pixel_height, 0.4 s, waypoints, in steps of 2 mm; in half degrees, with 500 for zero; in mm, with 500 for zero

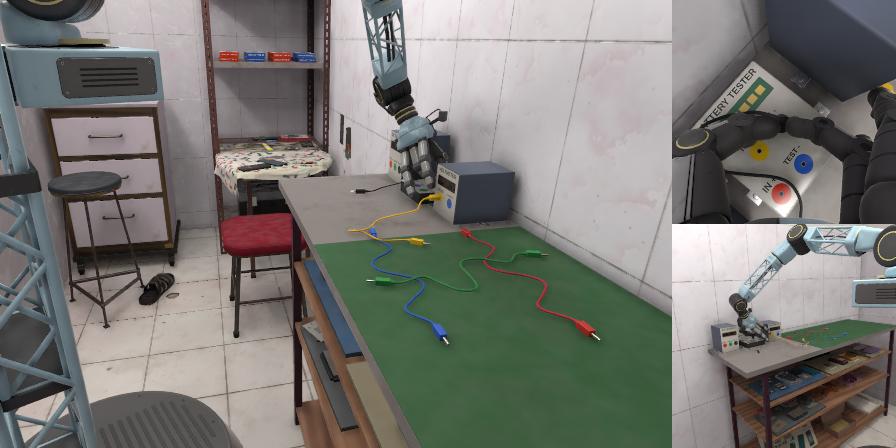R 280 338 1185, 46 81 -37, -62 0 -78, 5, tips 0 -16 157, 30 97 175, 0 12 159, -30 99 175. Camera 1242, 1 37 93, 100 -2 0

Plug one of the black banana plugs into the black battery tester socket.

R438182447500500499495t500514493i500498501m500479488r500496501
